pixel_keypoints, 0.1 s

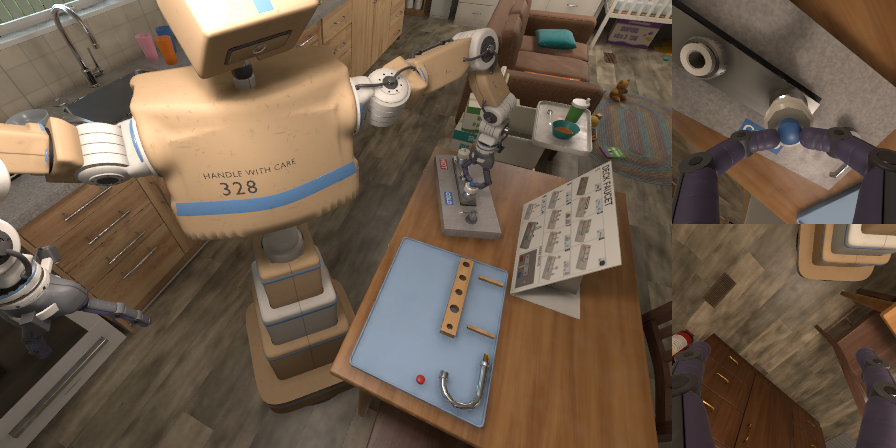R -387 178 517, 2 65 76, 94 -26 20, 126, tips 0 -74 146, 0 74 147. L 486 -146 1157, 3 65 76, 49 65 -58, 15, tips 0 20 131, 0 -11 132. Base. Camera 1663, -2 -65 -76

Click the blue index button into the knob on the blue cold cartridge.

Rt500500500i500500500 L644397501636441503631436497t500501500i500499500 B500500500
